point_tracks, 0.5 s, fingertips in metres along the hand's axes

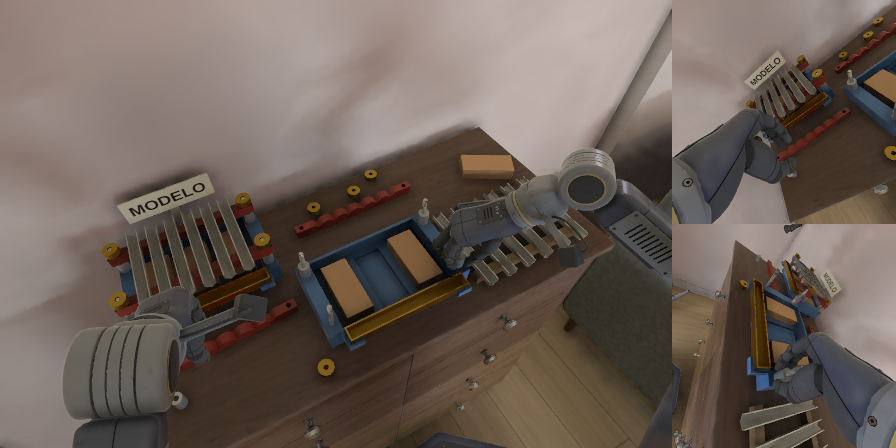R 215 63 714, -3 57 82, -100 -7 1, 14, tips 15 33 125, 24 59 125, 6 65 126, -10 42 56, -22 42 51. L -181 157 547, 7 62 78, 43 68 -59, 23, tips 15 -29 124, 23 -67 125, 6 -67 125, -10 -40 66, -21 -39 59. Base. Camera 1588, -7 -62 -78
0: (481.1, 218.8, 0.616)
1: (468.9, 259.8, 0.714)
2: (449.2, 258.4, 0.715)
3 thumb: (0.015, 0.033, 0.125)
4 index: (0.024, 0.059, 0.125)
5 middle: (0.006, 0.065, 0.126)
6 ring: (-0.010, 0.042, 0.056)
7 little: (-0.022, 0.042, 0.051)
10: (162.4, 297.6, 0.454)
11: (202.3, 355.4, 0.535)
12: (194.6, 327.8, 0.560)
13 thumb: (0.015, -0.029, 0.124)
14 index: (0.023, -0.067, 0.125)
15 middle: (0.006, -0.067, 0.125)
16 ring: (-0.010, -0.040, 0.066)
17 little: (-0.021, -0.039, 0.059)
base: (0.000, 0.000, 0.000)

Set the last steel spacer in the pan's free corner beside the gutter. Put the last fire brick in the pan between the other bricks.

0: (483.7, 206.8, 0.609)
1: (484.5, 251.6, 0.706)
2: (438.3, 246.4, 0.710)
3 thumb: (0.015, 0.009, 0.124)
4 index: (0.024, 0.083, 0.125)
5 middle: (0.006, 0.083, 0.125)
6 ring: (-0.010, 0.040, 0.062)
7 little: (-0.021, 0.039, 0.056)
10: (154.5, 315.8, 0.473)
11: (194.1, 368.9, 0.554)
12: (187.0, 341.5, 0.579)
13 thumb: (0.015, -0.027, 0.125)
14 index: (0.023, -0.066, 0.126)
15 middle: (0.006, -0.066, 0.126)
16 ring: (-0.010, -0.041, 0.066)
17 little: (-0.021, -0.039, 0.060)
